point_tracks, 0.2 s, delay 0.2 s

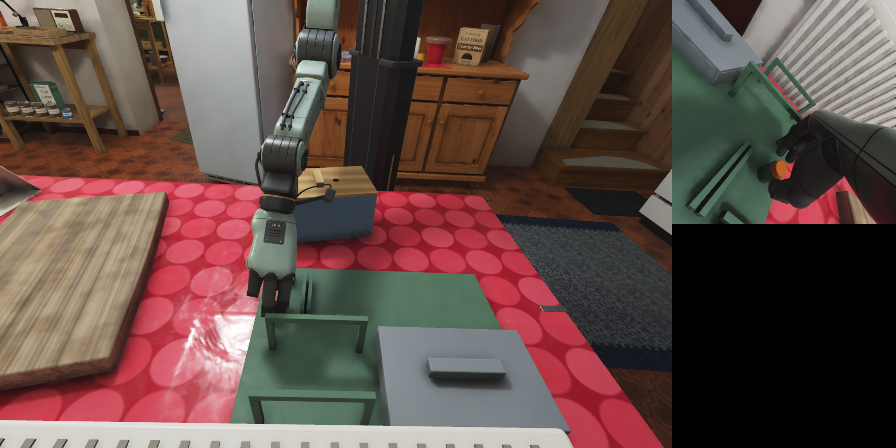R -118 136 595, -23 79 57, 8 59 -80, 37, tips 19 28 148, 30 84 150, 8 84 150, -14 49 80. Base. Camera 539, 5 -80 -60
0: (281.8, 247.2, 0.527)
1: (274.9, 282.7, 0.618)
2: (272.5, 305.8, 0.572)
3: (0.019, 0.028, 0.148)
4: (0.030, 0.084, 0.150)
5: (0.008, 0.084, 0.150)
6: (-0.014, 0.049, 0.080)
base: (0.000, 0.000, 0.000)

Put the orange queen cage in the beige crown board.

0: (281.8, 247.1, 0.527)
1: (274.7, 284.5, 0.614)
2: (272.6, 303.6, 0.576)
3: (0.020, 0.033, 0.148)
4: (0.030, 0.079, 0.150)
5: (0.008, 0.078, 0.150)
